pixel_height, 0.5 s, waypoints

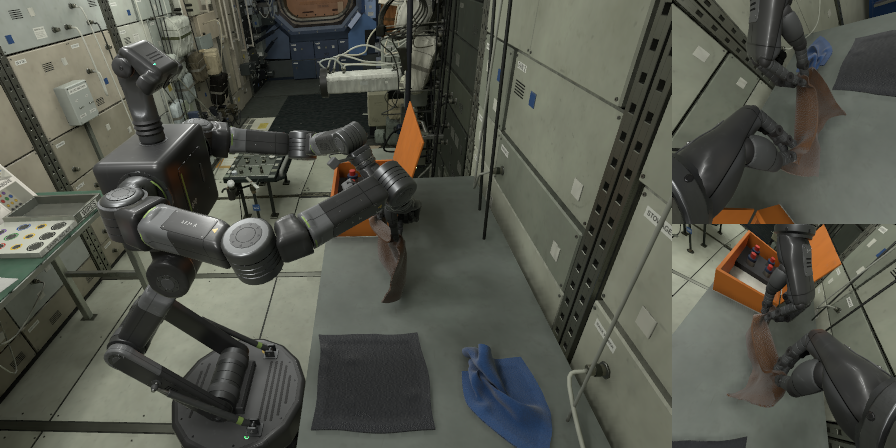R 107 567 807, 0 100 0, 32 0 95, 0, tips 12 35 125, 23 50 125, 8 51 127, -10 43 56, -22 42 51. L 82 583 930, 0 100 1, -80 0 60, 2, tips 17 -32 126, 26 -48 125, 7 -50 126, -10 -43 56, -22 -42 51. Base. Camera 797, -4 55 84, 100 7 0

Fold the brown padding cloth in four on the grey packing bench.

R406216266500509499500t505526489i498489495m497486492r500499500l500500500 L396193257500515501498t501469488i494511495m498513493r500501501l500500500 B500500500
